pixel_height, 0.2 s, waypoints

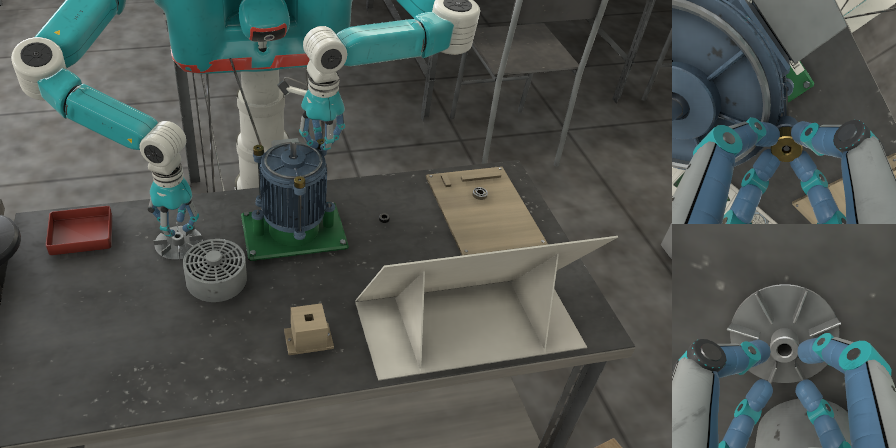R -304 1062 1112, 0 100 0, 97 0 -24, 31, tips 0 -22 123, 22 0 122, 0 22 122, -21 0 122. L 3 900 1204, -1 100 0, -37 0 93, 17, tips 0 17 122, 14 0 123, 0 -13 122, -16 0 123. Base. Camera 1118, 2 69 73, 100 -4 0

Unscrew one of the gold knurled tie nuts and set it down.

R173213085500516500487t500508497i488500495m500488495r512500495 L320140218500444500485t500487494i479500488m500519489r523500487
